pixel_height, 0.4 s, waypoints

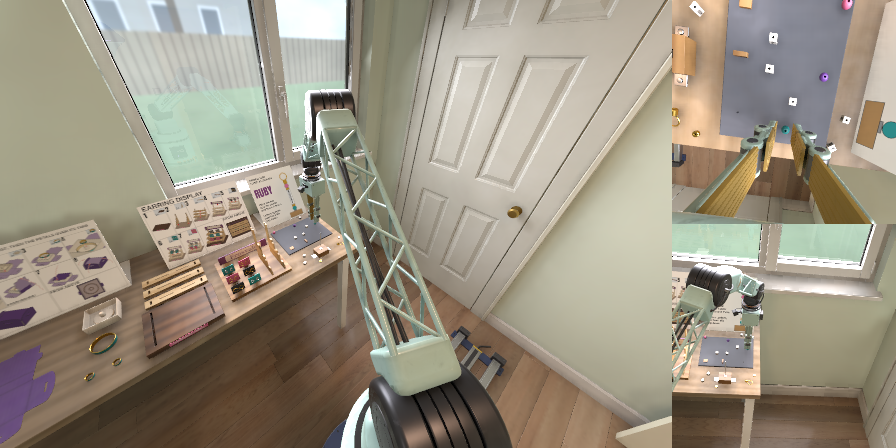R -121 728 1028, 0 100 0, -63 0 78, 26. Base. Camera 790, 0 60 80, 100 0 0

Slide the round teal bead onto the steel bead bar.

R314220034501500499500 B500500500
